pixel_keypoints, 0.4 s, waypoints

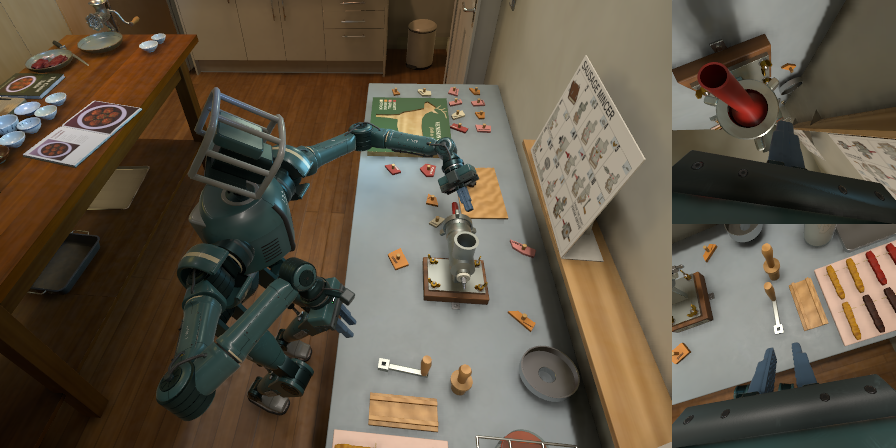R 30 241 997, 53 66 54, -22 72 -66, 23. L 402 -51 1294, 24 91 -35, 73 -40 -56, 0. Base. Camera 1118, -5 -69 -73

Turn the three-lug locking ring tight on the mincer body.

R483609500514640500510664500 L609427485626475482618482486 B500500500
